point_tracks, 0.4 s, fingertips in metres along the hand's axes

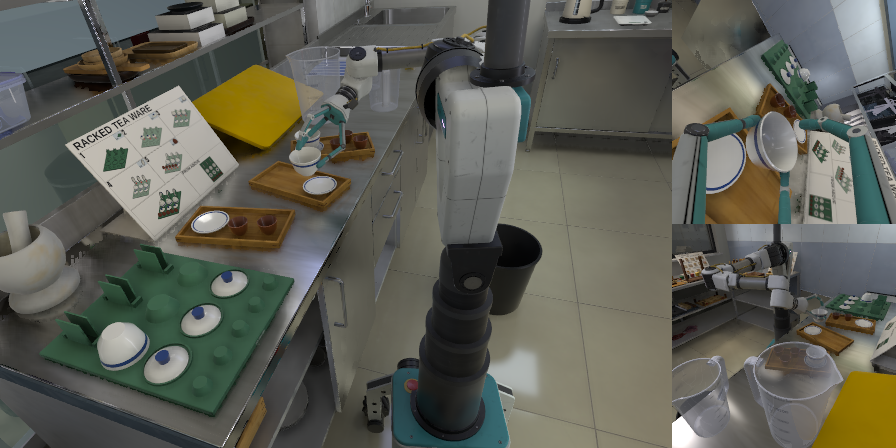R -86 -187 1106, -52 80 -28, -84 -54 3, 73, tips 0 -47 199, 28 16 198, -42 26 200. Base. Camera 1475, -9 -80 -59
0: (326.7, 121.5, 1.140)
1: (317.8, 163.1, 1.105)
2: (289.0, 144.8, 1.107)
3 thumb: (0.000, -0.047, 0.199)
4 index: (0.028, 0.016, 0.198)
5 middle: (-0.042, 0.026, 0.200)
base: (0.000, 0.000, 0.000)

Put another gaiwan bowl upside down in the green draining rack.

0: (270.1, 126.1, 1.050)
1: (274.8, 174.6, 1.045)
2: (245.1, 166.0, 1.016)
3 thumb: (0.000, -0.036, 0.198)
5 middle: (-0.030, 0.013, 0.197)
